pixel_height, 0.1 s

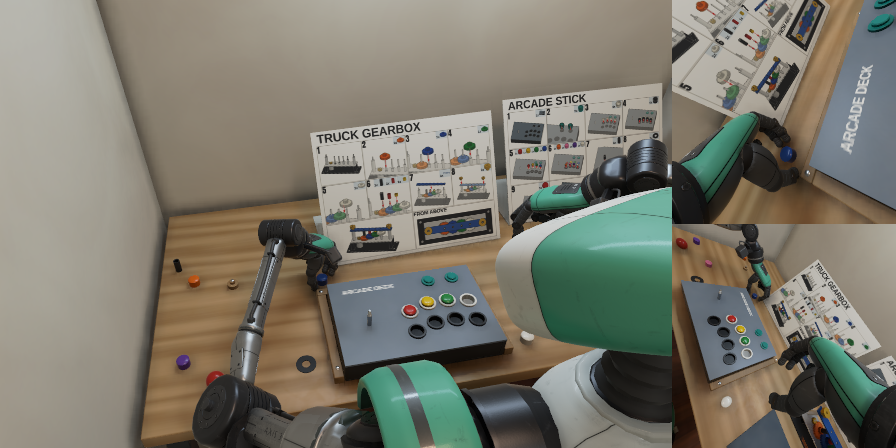R 341 584 653, 0 100 0, -74 0 67, 45, tips 15 17 124, 24 76 126, 6 77 125, -10 40 66, -21 39 60. L -49 772 769, -1 100 -1, -50 -1 -86, 40, tips 15 -19 124, 24 -74 125, 6 -74 126, -10 -40 66, -22 -39 59. Base. Camera 789, -1 63 78, 100 2 0

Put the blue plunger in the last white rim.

R538244205500500500501t500500500i500500500r500500500l500500500 L321278013500500500501t500500500i500500500m500500500r500500500l500500500
